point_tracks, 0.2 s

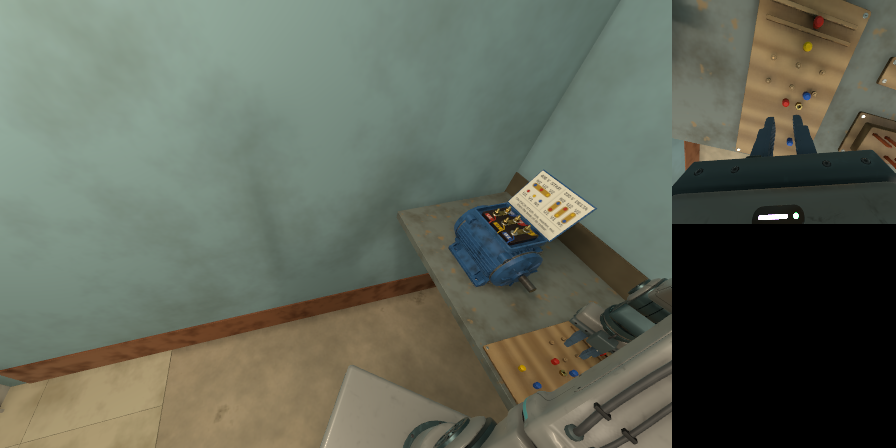R 571 292 616, 0 69 73, 57 59 -56, 23. Base. Camera 750, 0 -69 -73
0: (617.1, 326.4, 0.529)
1: (567.6, 339.2, 0.628)
2: (587.4, 354.8, 0.604)
base: (0.000, 0.000, 0.000)

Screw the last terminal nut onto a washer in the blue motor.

0: (613.1, 345.8, 0.539)
1: (564.1, 356.8, 0.636)
2: (585.0, 369.7, 0.617)
